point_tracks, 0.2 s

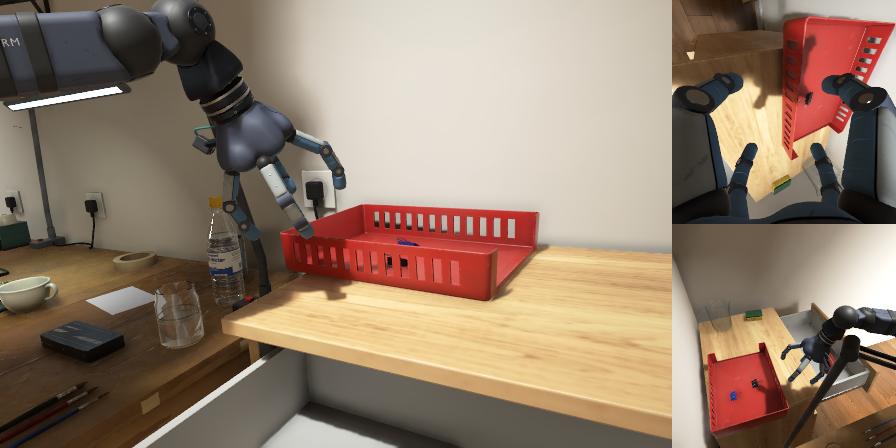R -55 -26 639, 45 73 52, 86 -50 -4, 118, tips 0 -69 147, 65 0 147, 0 65 147, -65 0 147. Base. Camera 235, -8 -97 -21
0: (246.6, 130.6, 0.577)
1: (251.4, 229.5, 0.642)
2: (338.5, 178.1, 0.637)
3: (0.000, -0.069, 0.147)
4: (0.065, 0.000, 0.147)
5: (0.000, 0.065, 0.147)
6: (-0.065, 0.000, 0.147)
base: (0.000, 0.000, 0.000)

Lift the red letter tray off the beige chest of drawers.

0: (257.9, 128.2, 0.575)
1: (267.2, 227.0, 0.634)
2: (344.2, 178.8, 0.635)
3: (0.000, -0.062, 0.147)
4: (0.054, 0.000, 0.147)
5: (0.000, 0.054, 0.147)
6: (-0.054, 0.000, 0.147)
